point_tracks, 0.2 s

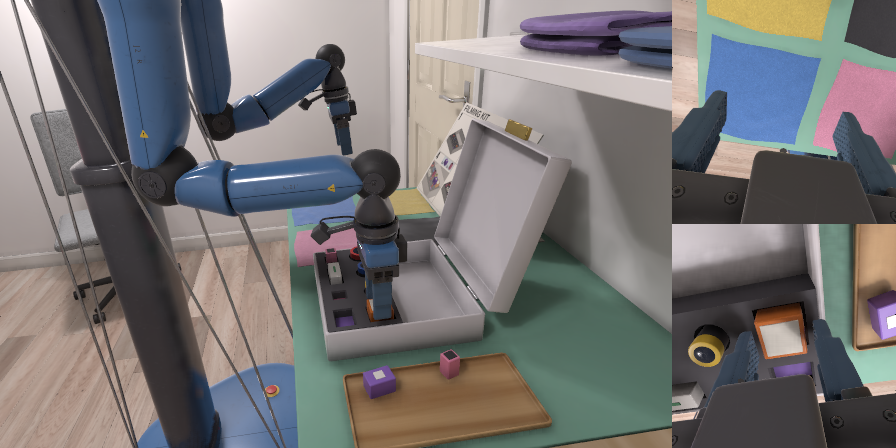R 71 129 730, 7 90 43, 13 42 -90, 49. L 23 -217 1190, 17 89 43, 12 42 -90, 94. Base. Camera 517, -6 -90 -43
0: (375.5, 236.6, 0.679)
1: (373.1, 288.4, 0.762)
2: (381.9, 312.2, 0.699)
10: (336.0, 100.2, 1.139)
11: (346.1, 149.7, 1.139)
12: (340.5, 139.2, 1.242)
base: (0.000, 0.000, 0.000)

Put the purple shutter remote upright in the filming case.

0: (375.3, 230.7, 0.656)
1: (372.4, 284.9, 0.738)
2: (382.5, 309.0, 0.676)
10: (335.9, 100.2, 1.139)
11: (346.1, 149.7, 1.139)
12: (340.5, 139.2, 1.242)
